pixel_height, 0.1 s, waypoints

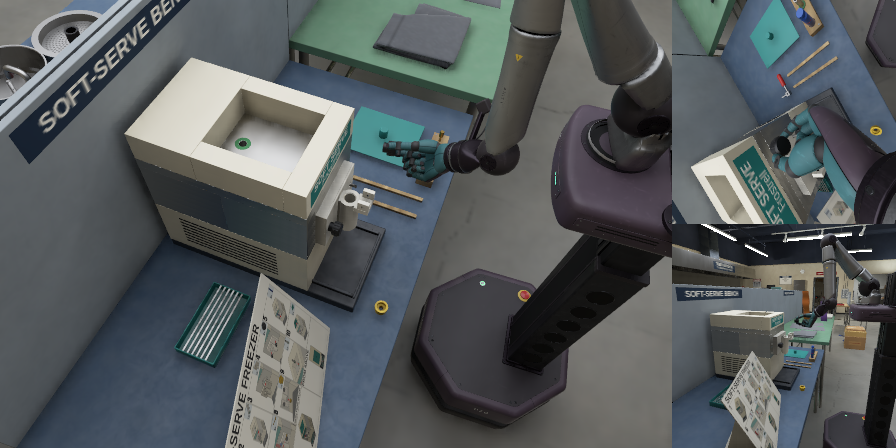R 158 806 729, -96 12 27, 22 89 40, 14, tips 14 27 124, 15 67 125, 6 45 63, -10 43 56, -22 42 51. Base. Camera 1188, 3 83 55, 100 -4 0

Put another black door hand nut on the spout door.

R385163339497504505487t502517495i502483495m500500500r501499500l500500500 B500500500
